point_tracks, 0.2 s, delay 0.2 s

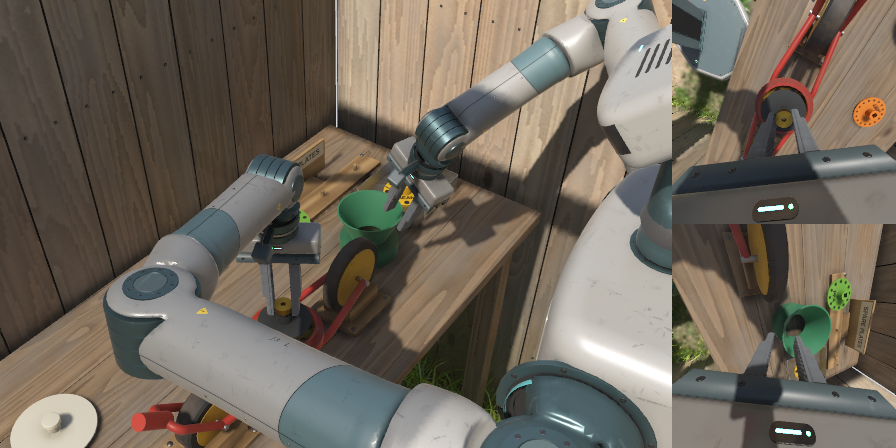R 118 -18 1466, -22 50 84, -54 -78 33, 37. L -87 136 1263, 1 76 65, -100 -2 3, 29. Base. Camera 1087, 0 -76 -65
0: (415.5, 179.5, 1.365)
1: (404.7, 225.2, 1.456)
2: (388.1, 202.3, 1.475)
10: (278.4, 251.6, 1.185)
11: (267.9, 304.3, 1.263)
12: (297.1, 304.9, 1.262)
base: (0.000, 0.000, 0.000)

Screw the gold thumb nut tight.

0: (415.6, 179.4, 1.365)
1: (404.7, 225.2, 1.456)
2: (388.1, 202.4, 1.475)
10: (279.3, 252.0, 1.184)
11: (264.8, 306.2, 1.260)
12: (300.8, 304.0, 1.264)
